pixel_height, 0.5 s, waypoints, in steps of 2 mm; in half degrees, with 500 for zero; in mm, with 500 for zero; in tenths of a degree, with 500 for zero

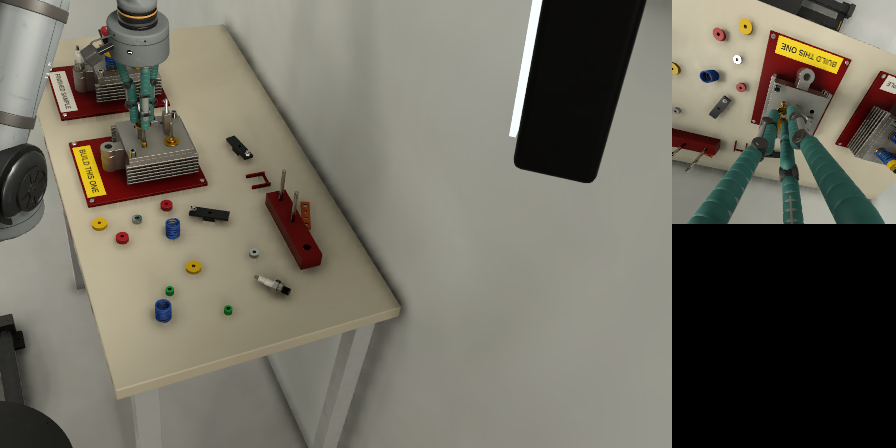R -237 820 1054, 0 100 0, -100 0 9, 16. Base. Camera 1808, 10 70 71, 99 -15 0

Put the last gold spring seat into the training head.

R142122488500500500494 B500500500
